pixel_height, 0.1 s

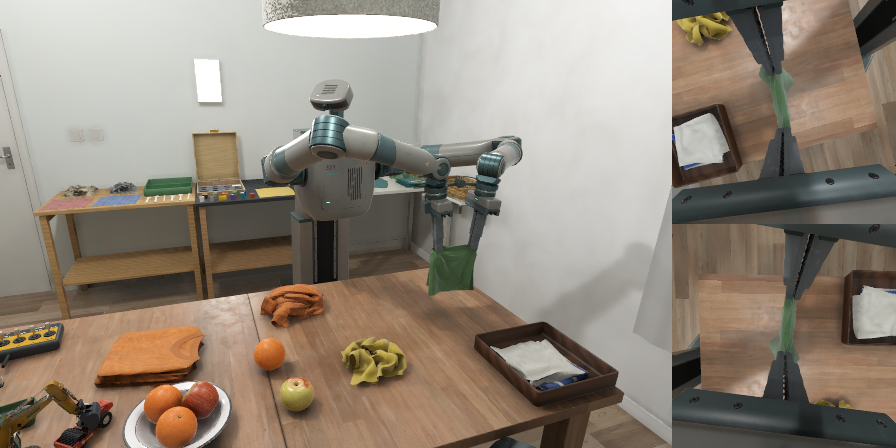R 325 481 1218, 12 99 3, 18 0 -98, 3. L 444 482 1240, -11 99 -2, -18 0 98, 3. Base. Camera 712, 0 32 95, 100 0 0

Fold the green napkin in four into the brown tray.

R437246230500500500502 L472244230500500500502 B547495522
